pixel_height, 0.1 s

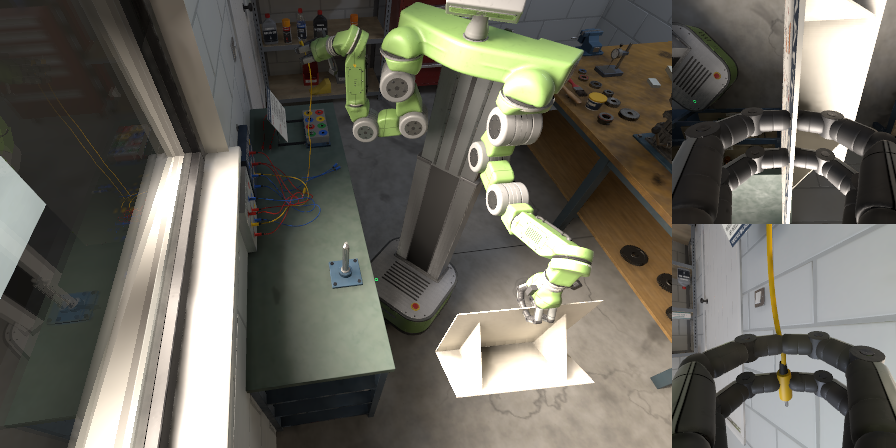R -124 627 1292, -71 40 58, -63 0 -78, 0, tips 18 -5 129, 18 4 129, -18 10 128, -18 -10 128. L 544 970 465, 0 100 -1, 10 -1 -100, 0, tips 18 13 129, 18 -2 128, -18 -2 129, -18 13 129. Base. Camera 1250, -1 78 63, 100 1 0

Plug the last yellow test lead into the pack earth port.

R300037673508516508500t500518485i500471474m500471477r500529477 L527308281500500500500t500489493i500516486m500516487r500482487 B500500500
